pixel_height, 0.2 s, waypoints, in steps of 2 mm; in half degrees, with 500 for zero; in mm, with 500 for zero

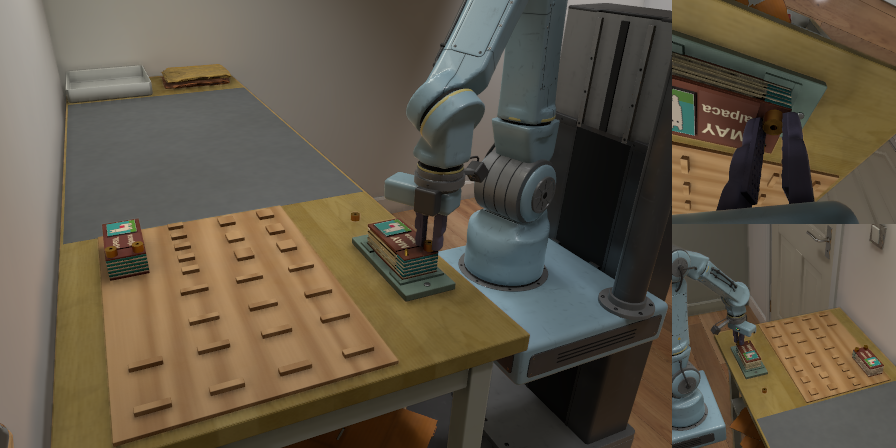R 141 400 732, 0 100 0, 82 0 -58, 15. Camera 1247, 0 45 89, 100 1 0

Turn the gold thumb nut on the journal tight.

R432240424500550500485
